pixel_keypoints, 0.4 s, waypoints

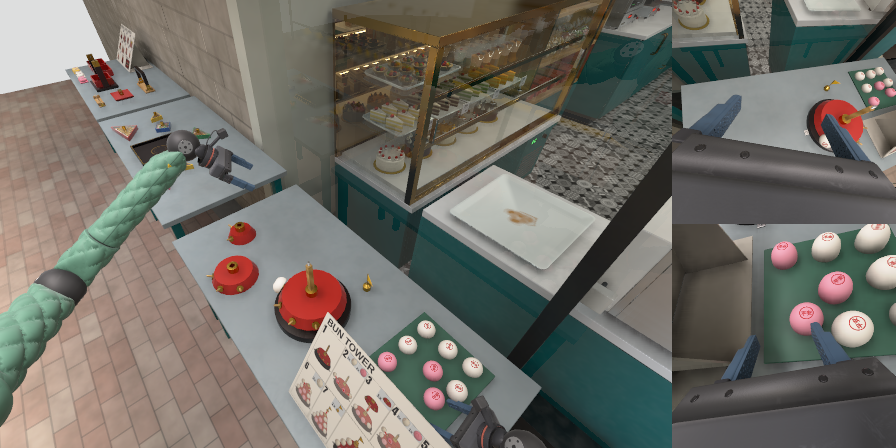R 271 486 844, -50 12 86, 72 -48 49, 70. L -278 -154 1073, 76 34 56, 23 67 -71, 110. Base. Camera 998, -1 -72 -69

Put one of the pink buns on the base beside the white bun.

R648757563602779529609731544 L377402500 B500500500
